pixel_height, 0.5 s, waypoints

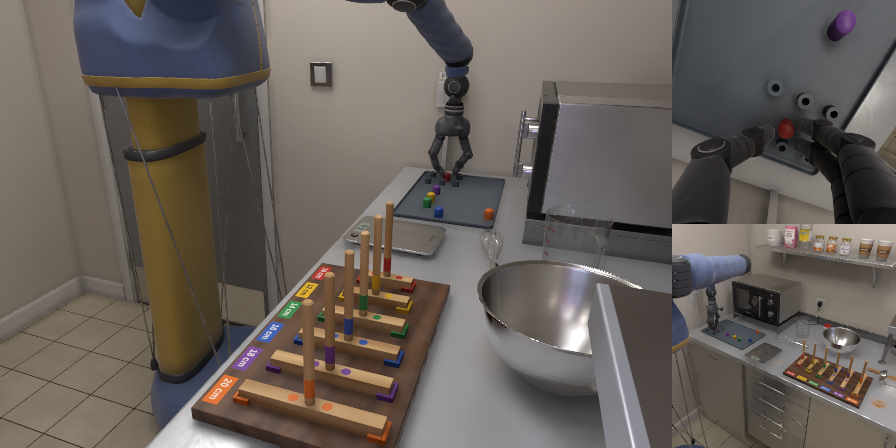R 371 451 1594, 0 100 0, -100 0 2, 24, tips 0 -24 177, 15 23 178, -15 23 178. Base. Camera 498, 0 38 93, 100 0 0

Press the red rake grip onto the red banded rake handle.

R447172032500500500476t500506500i500490500m500495500 B500500500
